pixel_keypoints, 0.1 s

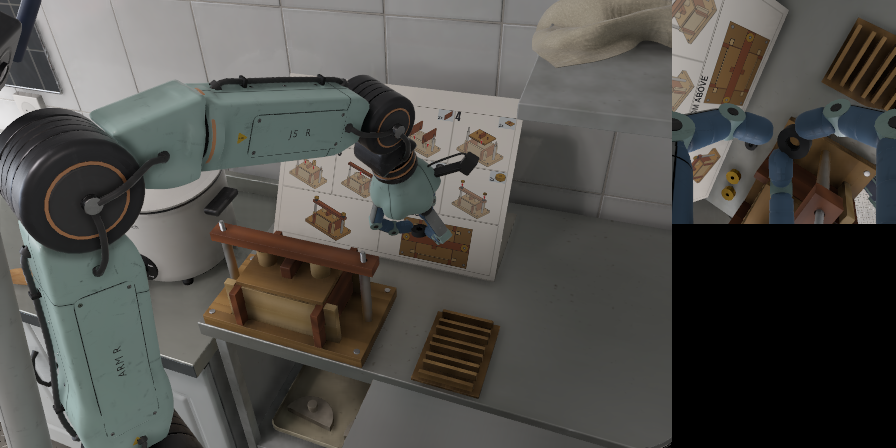R 127 5 942, 33 53 78, -39 83 -39, 21, tips 0 -17 130, 18 7 131, -18 8 131. Base. Camera 774, -9 -78 -63

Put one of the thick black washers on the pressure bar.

R532443477557497481551520488t500500500i494499497m506499497 B500500500
